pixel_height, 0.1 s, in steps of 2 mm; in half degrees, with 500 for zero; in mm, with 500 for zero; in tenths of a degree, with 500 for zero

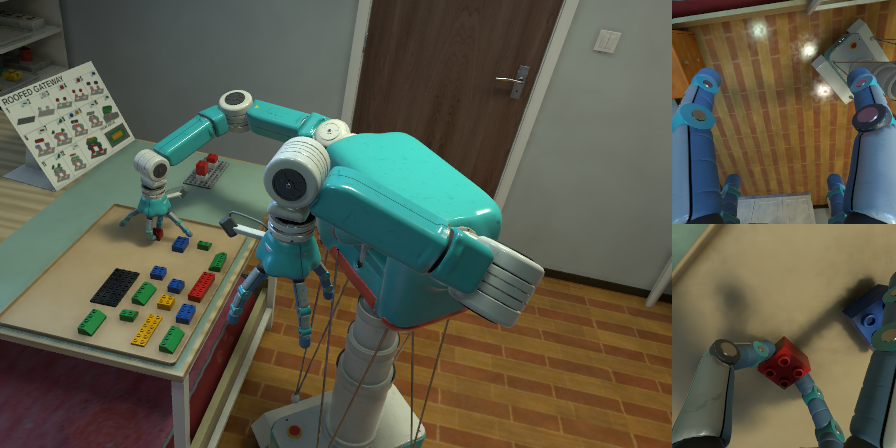R -384 920 1236, 0 100 0, -8 1 -100, 27, tips 0 -20 123, 96 0 109, 0 21 123, -95 0 109. L -4 522 566, 0 100 -1, -47 0 88, 126, tips 0 73 123, 73 0 123, 0 -73 123, -73 0 123. Base. Camera 1702, 8 55 83, 99 -14 0

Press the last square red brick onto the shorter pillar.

R155231392500500500483t500523486i496500503m500468479r505500504 L282303590 B500500500
